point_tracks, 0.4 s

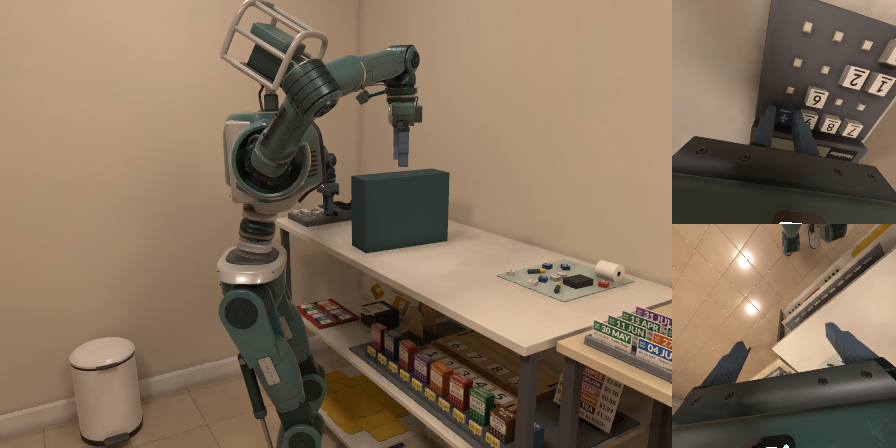R 144 -148 1251, 2 97 24, 2 -24 97, 110. L -32 -55 2327, 2 97 24, -49 -20 85, 24. Base. Camera 562, -2 -97 -24
0: (400.0, 101.5, 1.222)
1: (402.4, 160.6, 1.188)
2: (396.8, 153.0, 1.314)
10: (326.7, 181.1, 2.298)
11: (324.9, 208.8, 2.345)
12: (329.9, 210.7, 2.308)
base: (0.000, 0.000, 0.000)

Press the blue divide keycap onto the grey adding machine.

0: (400.0, 101.6, 1.222)
1: (402.3, 160.7, 1.188)
2: (396.8, 153.1, 1.314)
10: (327.2, 170.6, 2.286)
11: (325.4, 198.7, 2.334)
12: (330.4, 200.5, 2.296)
